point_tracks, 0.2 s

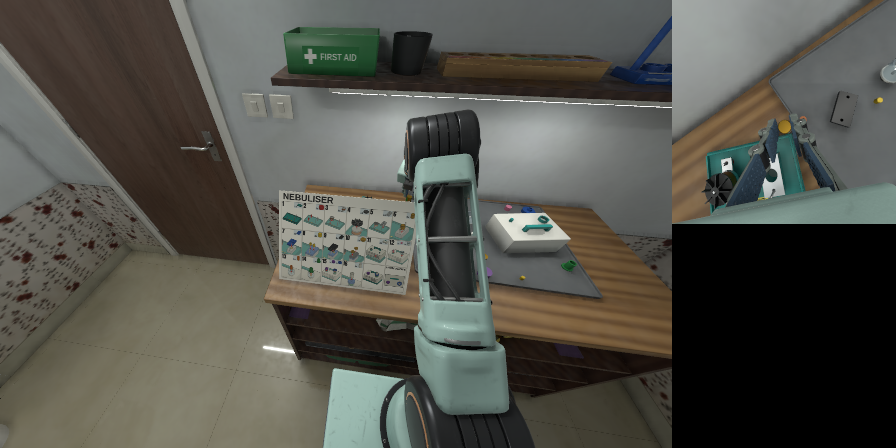R 303 -122 913, 23 32 92, 87 36 -35, 21. Base. Camera 682, 0 -69 -72
0: (411.5, 178.1, 0.803)
1: (404.3, 191.4, 0.920)
2: (414.2, 194.5, 0.906)
base: (0.000, 0.000, 0.000)

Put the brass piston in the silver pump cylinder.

0: (411.7, 178.1, 0.803)
1: (406.9, 192.2, 0.916)
2: (411.8, 193.7, 0.909)
base: (0.000, 0.008, 0.000)
